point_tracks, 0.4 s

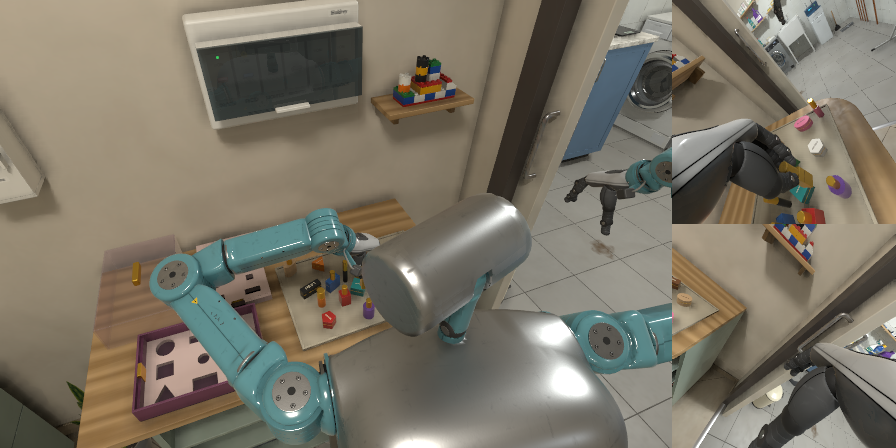R 574 -25 862, 3 75 66, -19 -65 74, 96, tips 15 -12 123, 21 106 124, 4 106 125. L 68 113 901, 3 74 67, -69 50 -52, 7, tips 15 -37 124, 24 -59 125, 6 -58 125. Base. Camera 826, -3 -75 -66
0: (610.2, 167.6, 0.782)
1: (604.6, 228.7, 0.819)
2: (569.9, 196.8, 0.904)
3: (0.015, -0.012, 0.123)
4: (0.021, 0.106, 0.124)
5: (0.004, 0.106, 0.125)
10: (364.2, 233.7, 0.821)
11: (359.7, 273.4, 0.894)
12: (367.0, 267.1, 0.908)
13: (0.015, -0.037, 0.124)
14: (0.024, -0.059, 0.125)
15: (0.006, -0.058, 0.125)
base: (0.000, 0.000, 0.000)

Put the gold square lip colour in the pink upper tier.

0: (610.0, 167.5, 0.782)
1: (604.5, 228.6, 0.819)
2: (569.8, 196.7, 0.904)
10: (319.4, 224.2, 0.842)
11: (319.5, 263.1, 0.916)
12: (325.2, 258.5, 0.927)
13: (0.016, -0.046, 0.121)
14: (0.023, -0.055, 0.124)
15: (0.006, -0.053, 0.123)
